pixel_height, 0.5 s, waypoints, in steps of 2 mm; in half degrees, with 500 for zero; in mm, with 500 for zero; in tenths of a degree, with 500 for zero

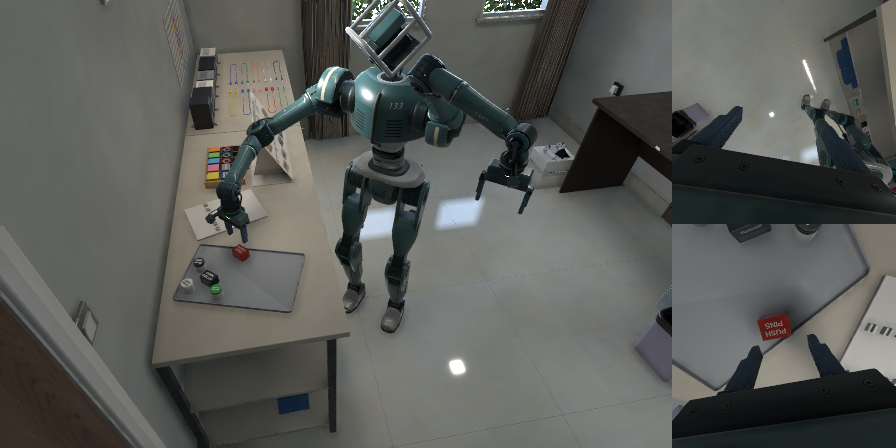R -364 1086 1109, 0 100 0, -82 0 57, 64. L 465 768 919, 0 100 0, -87 0 49, 110. Base. Camera 1984, 0 68 73, 100 0 0

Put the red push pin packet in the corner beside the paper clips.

R238242439499503501500 L498201608
